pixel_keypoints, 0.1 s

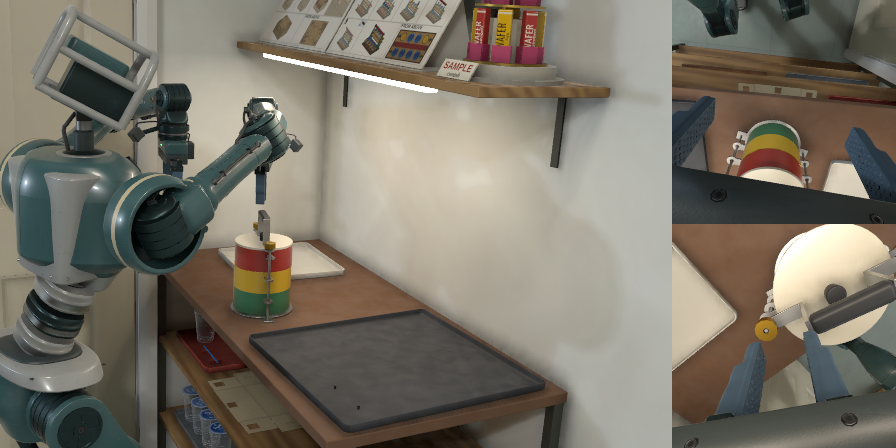R -180 -64 2030, -4 97 25, 0 25 -97, 33. L -362 -69 1867, -6 97 25, -34 -26 90, 110. Base. Camera 725, 5 -97 -26

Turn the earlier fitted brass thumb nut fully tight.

R426385493422456492429463493 L337372500 B500500500
